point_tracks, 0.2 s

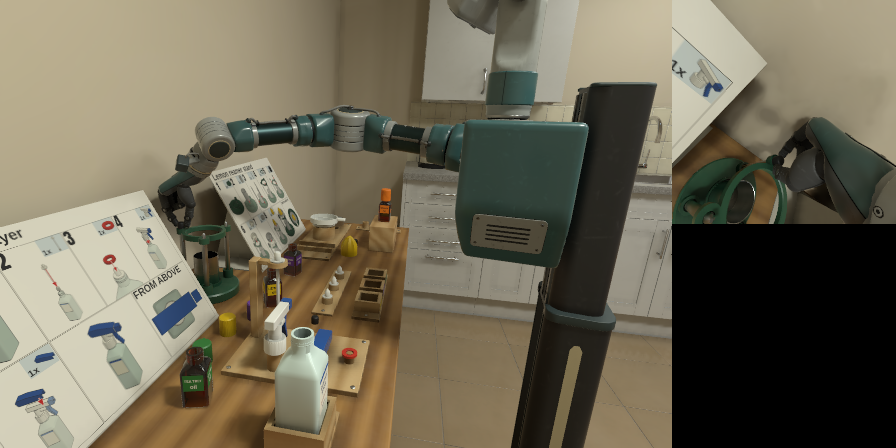R -362 -6 905, 0 91 42, -98 -9 19, 4, tips 15 34 124, 16 61 125, 7 45 62, -10 43 56, -22 41 51. Base. Camera 420, 3 -96 -27
0: (171.5, 171.1, 0.855)
1: (185.0, 221.0, 0.903)
2: (175.9, 220.1, 0.907)
3: (0.015, 0.034, 0.124)
4: (0.016, 0.061, 0.125)
5: (0.007, 0.045, 0.062)
6: (-0.010, 0.043, 0.056)
7: (-0.022, 0.041, 0.051)
base: (0.000, 0.000, 0.000)

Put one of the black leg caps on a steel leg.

0: (171.6, 170.5, 0.854)
1: (185.3, 220.4, 0.902)
2: (175.8, 219.5, 0.907)
6: (-0.011, 0.044, 0.055)
7: (-0.021, 0.041, 0.051)
